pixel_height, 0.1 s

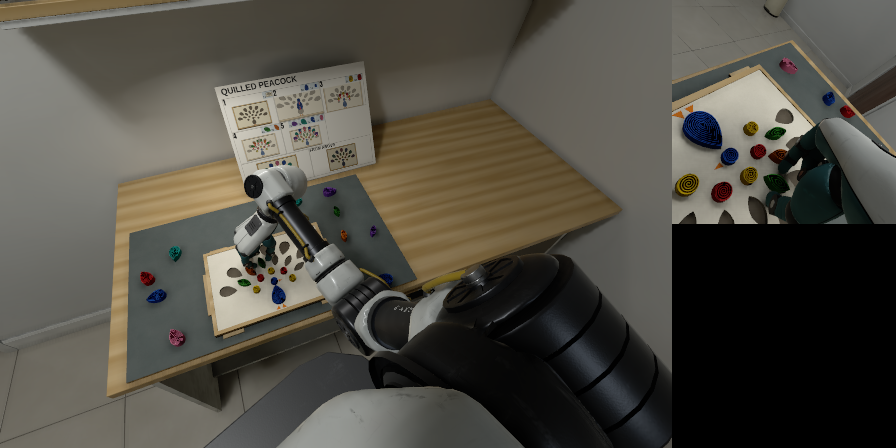R -177 666 390, 0 100 0, -83 0 -56, 12, tips 15 28 124, 15 65 125, 6 44 70, -9 41 63, -21 40 57. Base. Head -40 52. Camera 700, 1 80 60, 100 -1 0

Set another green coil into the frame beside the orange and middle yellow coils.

R259259037500500500502t500500500i500501500m500499503r500500502l500500502 B500500500
